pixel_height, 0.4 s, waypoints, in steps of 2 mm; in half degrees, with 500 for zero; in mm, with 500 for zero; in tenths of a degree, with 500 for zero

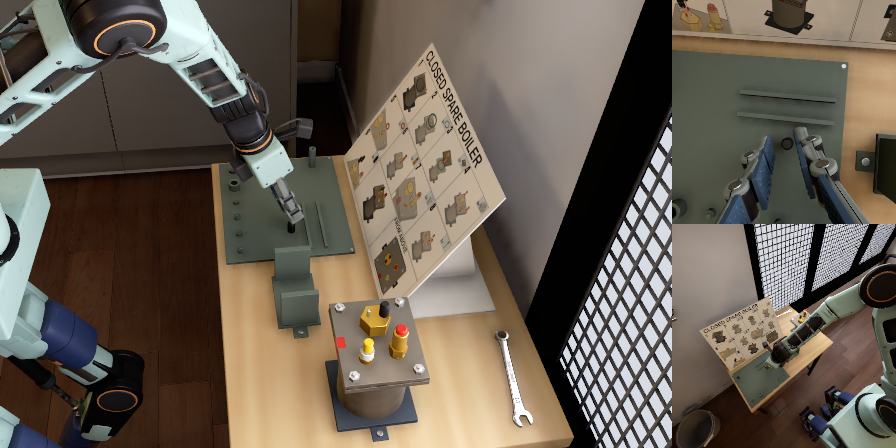R -40 887 936, 30 94 17, 50 0 -87, 23. Base. Camera 1735, 3 70 71, 100 -5 0

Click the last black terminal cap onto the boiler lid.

R289218409500500500500 B500500500
